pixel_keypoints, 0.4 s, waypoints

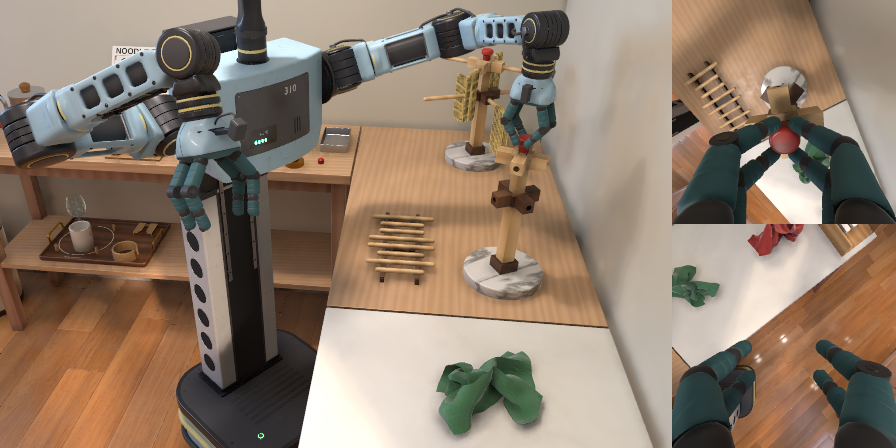R -161 -15 905, 17 97 19, -70 25 -66, 66, tips 19 -41 131, 19 41 131, -19 41 131, -19 -41 131. L 388 -177 1316, 0 85 53, 80 32 -50, 7, tips 19 12 130, 19 -11 130, -19 -11 130, -19 13 130. Base. Camera 897, 0 -85 -53

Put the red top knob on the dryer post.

R368356500410471502359494498i500501500m500500500r500500500 L697286500687374499686368501t500498500i500506498m500504499r500494498 B500500500
